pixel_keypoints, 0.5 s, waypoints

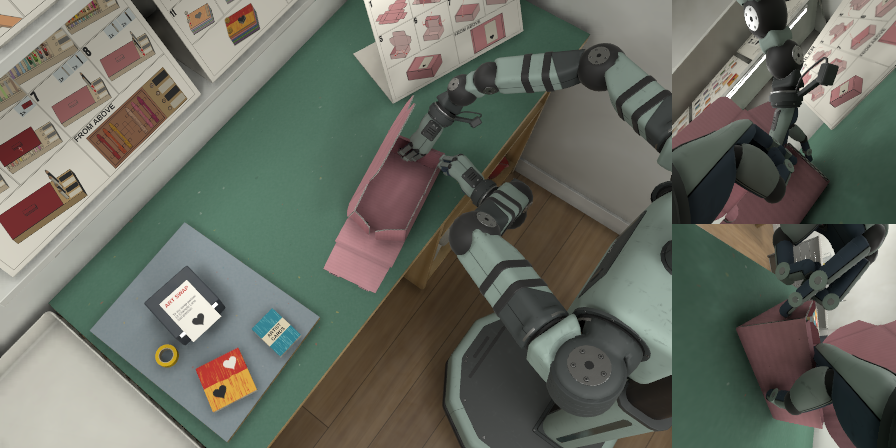R 180 -173 1479, -41 24 88, -44 80 -42, 10, tips 12 27 104, 17 49 106, 3 50 106, -11 49 101. L 256 -141 1428, -46 -22 86, 50 73 46, 0, tips 18 -37 68, 14 -40 105, 5 -37 62, -9 -34 56. Base. Camera 2119, -4 -40 -92

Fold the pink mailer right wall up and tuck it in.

R606362513574391503571398504t503510497i500494498m500499500r501499500 L640420501609414500604404500t500499500i498491502m500501501r500500500 B500500500
